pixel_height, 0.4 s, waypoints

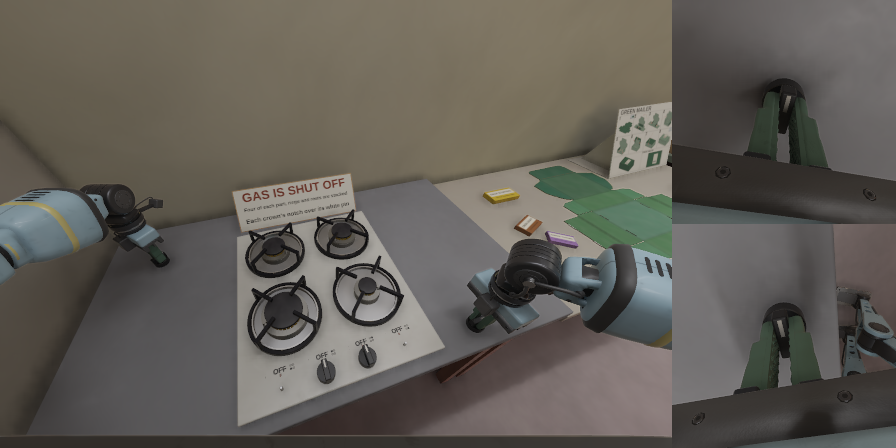R 330 524 230, 0 100 0, 33 0 -94, 11. L -513 523 414, 0 100 1, 89 0 -46, 11. Base. Head 0 44. Camera 551, 0 69 73, 100 0 0

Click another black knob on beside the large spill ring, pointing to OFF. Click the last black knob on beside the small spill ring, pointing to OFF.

R479316046500484500489 L161250055500494500490 B500500500
